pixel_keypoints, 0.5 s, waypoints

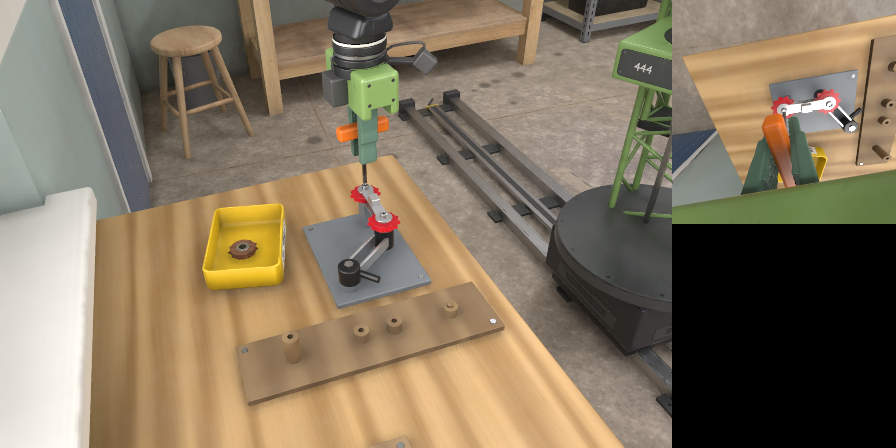R 38 -85 778, 6 79 61, 39 54 -75, 14. Camera 517, -7 -79 -60

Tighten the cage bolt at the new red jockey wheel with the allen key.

R524285507524405500530416513
